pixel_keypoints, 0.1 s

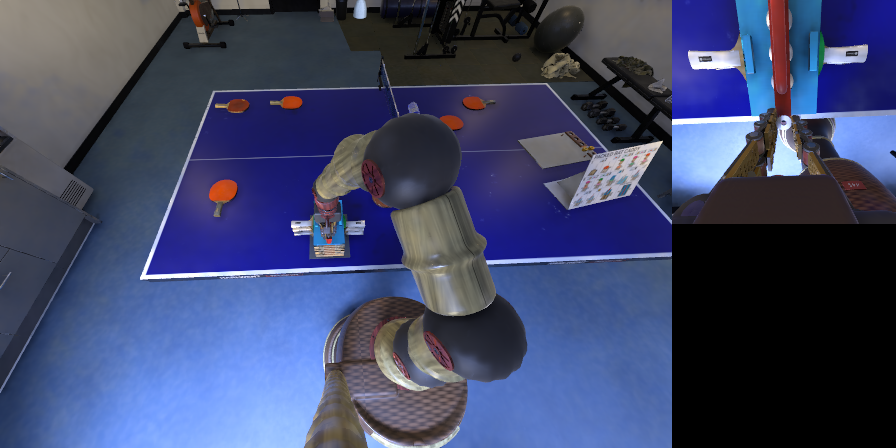R -29 34 906, 0 50 87, 100 -4 2, 21. Base. Head -3 60. Camera 1038, 0 -49 -87

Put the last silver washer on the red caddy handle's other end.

R491489504488512504495512503 B500500500
